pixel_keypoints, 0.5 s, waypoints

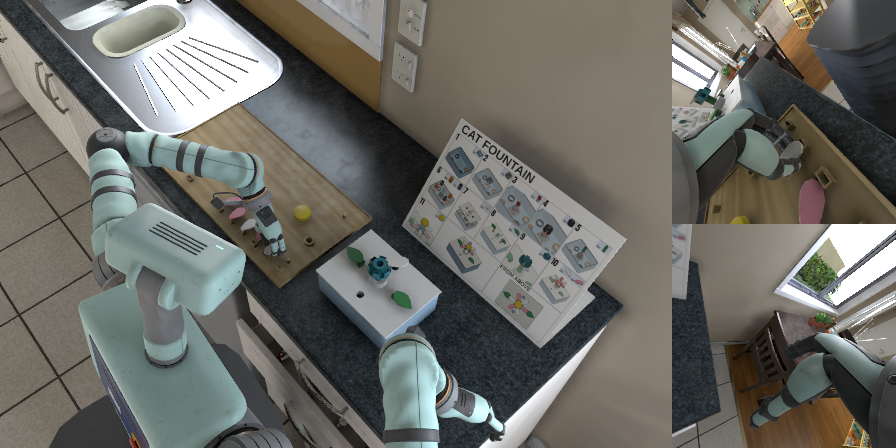R 192 303 1000, 0 59 81, 97 20 -15, 81, tips 13 -10 103, 18 89 104, 3 90 105. L -148 55 1502, 0 60 80, -65 -61 45, 18, tips 13 -23 104, 20 -53 105, 6 -53 105. Base. Camera 1269, 0 -59 -80

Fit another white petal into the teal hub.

R637748500591781500657806500 L433477482433521481440531485t502481494i498510496m499508496 B500500500
